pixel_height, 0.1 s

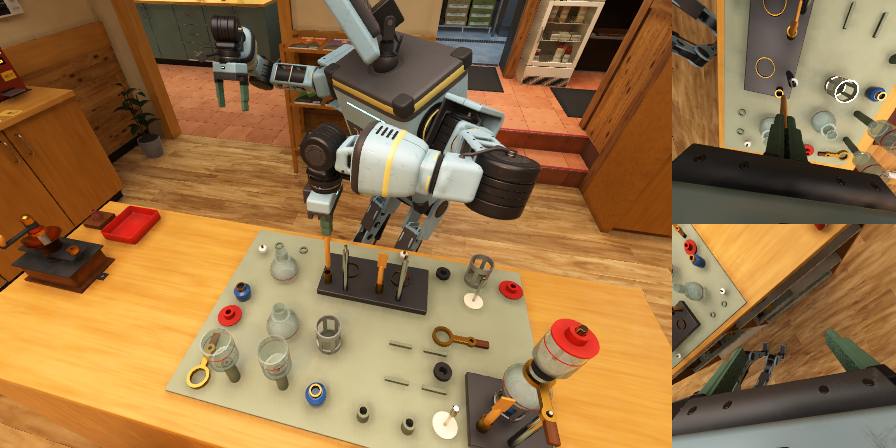R -333 420 1016, -6 95 -30, -79 14 60, 110. L -27 511 536, 0 100 -1, -25 -1 -97, 3. Base. Camera 750, -1 68 73, 100 1 0

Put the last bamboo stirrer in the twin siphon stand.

R232104330 L325231220500500500497 B500500500
